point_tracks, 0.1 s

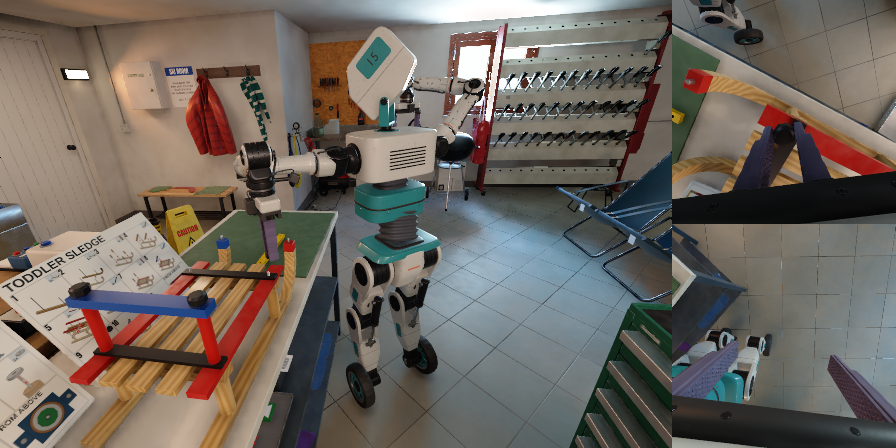R 353 -443 1561, 4 92 40, 89 -22 41, 128. L -172 77 815, 5 91 41, 46 34 -82, 29. Base. Camera 602, -4 -92 -40
0: (405.2, 111.3, 1.513)
1: (392.3, 137.8, 1.531)
2: (415.3, 134.8, 1.591)
10: (264.1, 210.0, 0.766)
11: (273.2, 255.8, 0.795)
12: (267.9, 248.1, 0.835)
base: (0.000, 0.000, 0.000)

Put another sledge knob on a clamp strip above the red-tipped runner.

10: (261.2, 215.5, 0.756)
11: (268.7, 259.3, 0.796)
12: (266.5, 256.0, 0.813)
